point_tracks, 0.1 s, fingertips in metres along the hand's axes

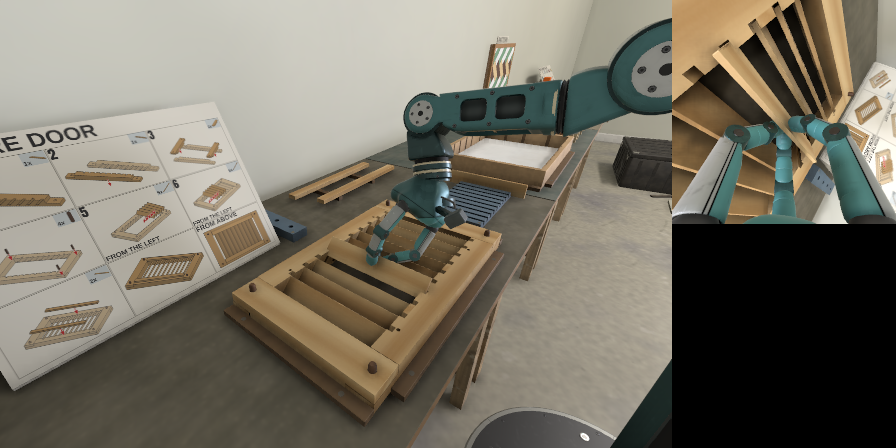R 70 57 547, -58 80 13, -80 -60 8, 2, tips 0 -7 151, 12 7 152, -6 3 152. Base. Camera 357, -2 -88 -48
0: (421.4, 199.1, 0.532)
1: (382.4, 261.4, 0.546)
2: (371.6, 253.4, 0.548)
3 thumb: (0.000, -0.007, 0.151)
4 index: (0.012, 0.007, 0.152)
5 middle: (-0.006, 0.003, 0.152)
base: (0.000, 0.000, 0.000)

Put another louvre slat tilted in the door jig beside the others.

0: (419.9, 206.6, 0.536)
1: (379.3, 267.6, 0.545)
2: (369.8, 260.1, 0.547)
3 thumb: (0.000, 0.001, 0.146)
4 index: (-0.001, 0.000, 0.144)
5 middle: (0.007, -0.005, 0.143)
